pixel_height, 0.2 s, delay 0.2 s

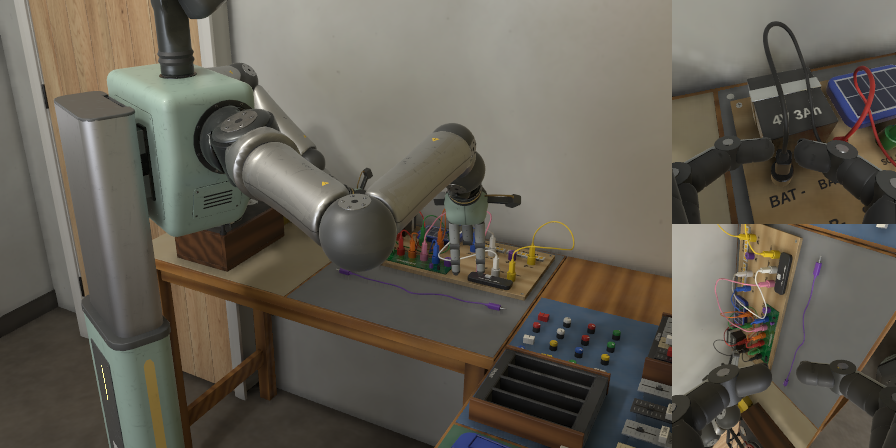R 246 566 1281, 21 71 68, -10 70 -70, 16, tips 0 -18 129, 23 102 130, 0 16 131, -23 102 129. L 113 780 1833, 66 53 53, 61 1 -79, 13, tips 0 16 129, 23 -98 133, 0 -14 130, -23 -103 129. Base. Camera 849, -1 40 92, 100 3 0

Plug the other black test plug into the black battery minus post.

R468221283500500500499t500500500i500501499m500500500r500500500 L383213069500500500487t500494500i500496496m500508500r500500500 B500500500
